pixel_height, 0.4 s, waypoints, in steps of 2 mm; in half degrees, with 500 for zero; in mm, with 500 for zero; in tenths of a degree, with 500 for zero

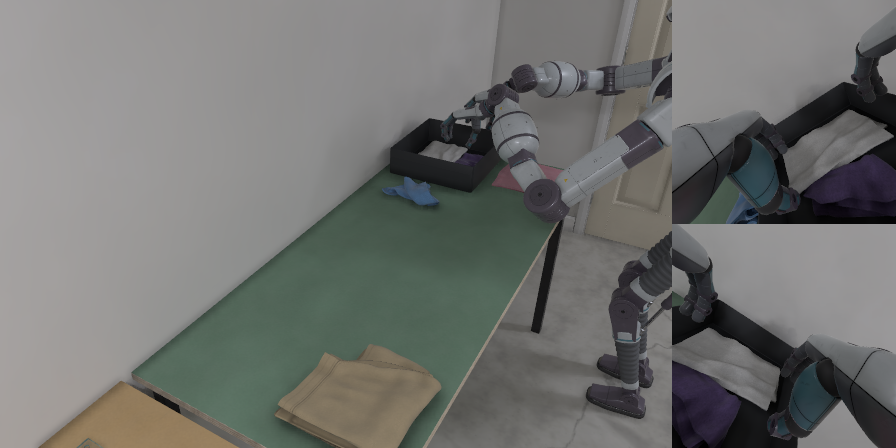R 563 924 2284, -15 98 9, -83 -17 53, 66, tips 21 15 154, 30 101 155, 6 101 154. L 451 919 2104, -15 98 10, 84 18 -52, 62, tips 21 -17 153, 30 -99 154, 6 -99 155. Base. Camera 1905, -1 52 85, 100 2 0

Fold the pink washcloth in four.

R499125488499500498491t500508499i500493499m500495499 L482142491498500499501t500500500i500500500m500500500 B500500500
